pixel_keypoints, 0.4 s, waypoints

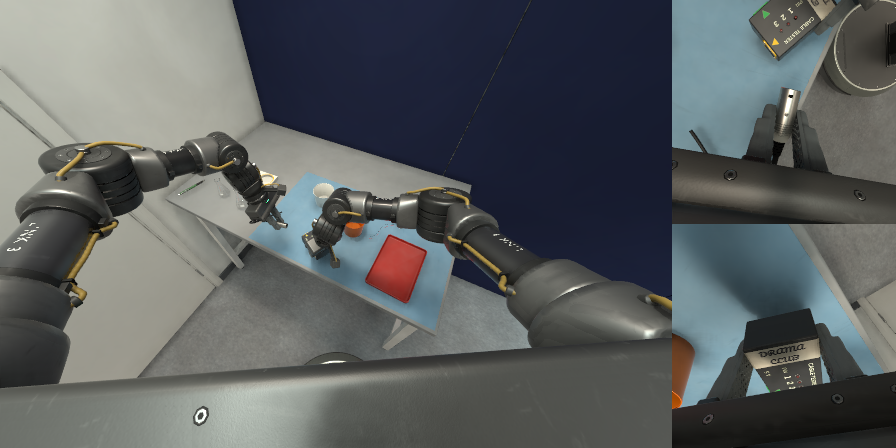R -56 90 799, -18 37 91, -81 48 -35, 60. L -195 -2 756, 30 63 72, -28 78 -57, 17. Base. Camera 1586, 0 -59 -81

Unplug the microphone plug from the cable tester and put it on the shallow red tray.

R488532549495535546472556540 L425458490442499500445492487 B500500500
